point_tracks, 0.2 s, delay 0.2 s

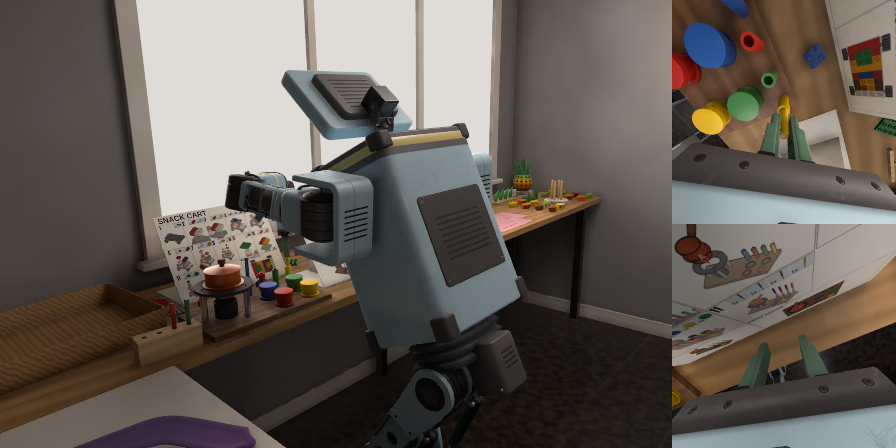R 145 74 1821, 4 97 22, 86 -14 48, 40. L -165 96 1678, 6 97 22, -10 -21 97, 11. Base. Camera 584, -4 -97 -22
0: (374.3, 211.0, 1.795)
1: (368.2, 244.8, 1.807)
2: (381.8, 242.1, 1.836)
10: (282.8, 216.6, 1.652)
11: (285.6, 250.4, 1.693)
12: (285.7, 252.9, 1.663)
base: (0.000, 0.000, 0.000)

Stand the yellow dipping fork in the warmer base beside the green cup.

10: (282.9, 216.5, 1.652)
11: (285.6, 249.7, 1.701)
12: (285.7, 253.4, 1.656)
